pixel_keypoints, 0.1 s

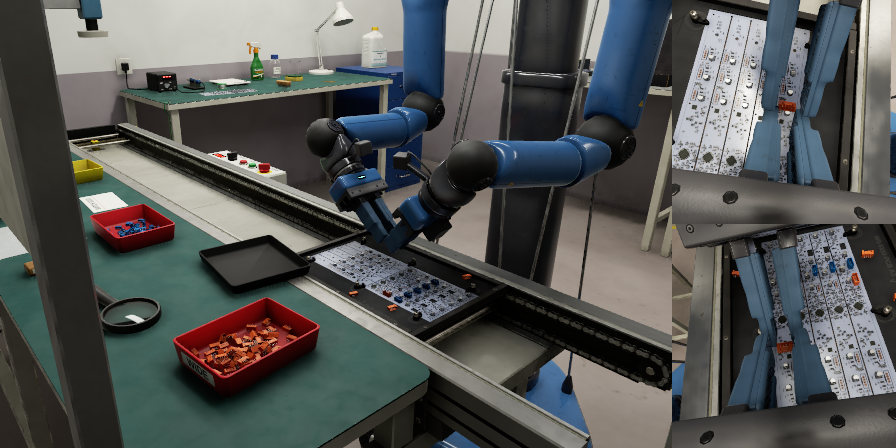R 90 15 992, 50 81 -30, -76 24 -61, 20. L 108 31 976, -42 53 74, 76 -25 61, 13. Base. Camera 1215, 0 -93 -37

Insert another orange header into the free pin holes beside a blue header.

R515433500 L596469499563523495556527503 B500500500
